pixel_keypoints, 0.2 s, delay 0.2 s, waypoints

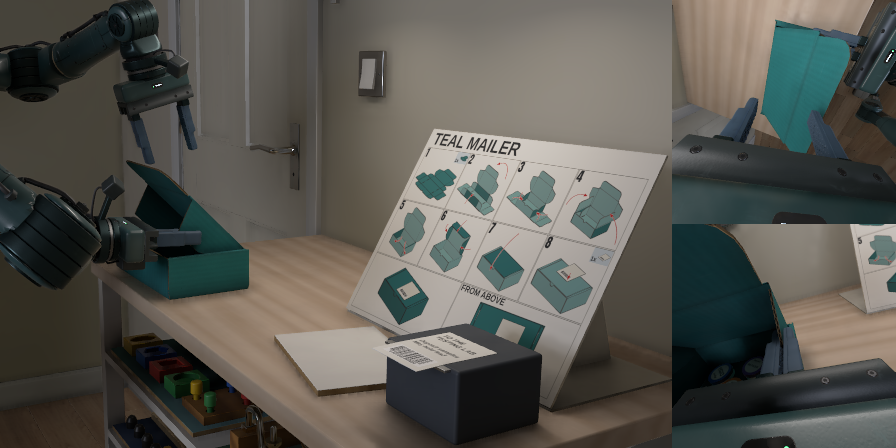R -224 20 1298, 85 -2 52, 51 19 -84, 2. L -269 -121 1353, 21 92 32, -82 35 -47, 65. Base. Camera 1204, 1 -98 -18

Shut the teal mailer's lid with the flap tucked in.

R280520500354518499359522502 L307293498303414498352390499 B500500500
